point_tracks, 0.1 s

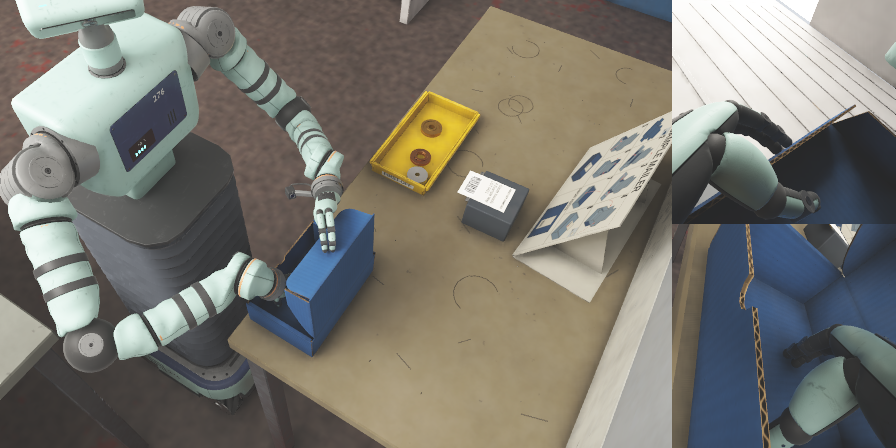R -81 161 1282, 2 56 83, 95 -28 17, 80, tips 14 -4 103, 18 88 105, 3 89 106. L -18 44 1132, 8 99 -8, -5 8 100, 49, tips 13 -9 104, 17 -68 106, 4 -72 105. Base. Camera 2063, 0 -56 -83
0: (293.5, 269.3, 1.183)
1: (275.8, 303.8, 1.273)
2: (319.8, 289.9, 1.290)
3: (0.014, -0.004, 0.103)
4: (0.018, 0.088, 0.105)
5: (0.003, 0.089, 0.106)
10: (320.7, 184.2, 1.142)
11: (325.1, 246.7, 1.167)
12: (326.4, 245.1, 1.098)
13: (0.013, -0.009, 0.104)
14: (0.017, -0.068, 0.106)
15: (0.004, -0.072, 0.105)
base: (0.000, 0.000, 0.000)

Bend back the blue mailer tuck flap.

0: (294.2, 272.2, 1.194)
1: (275.4, 305.9, 1.284)
2: (319.1, 292.3, 1.303)
3: (0.016, -0.006, 0.103)
4: (0.018, 0.089, 0.104)
5: (0.006, 0.093, 0.106)
10: (321.4, 183.6, 1.140)
11: (325.5, 246.8, 1.156)
12: (326.5, 243.5, 1.093)
13: (0.013, -0.008, 0.104)
14: (0.018, -0.068, 0.106)
15: (0.004, -0.061, 0.104)
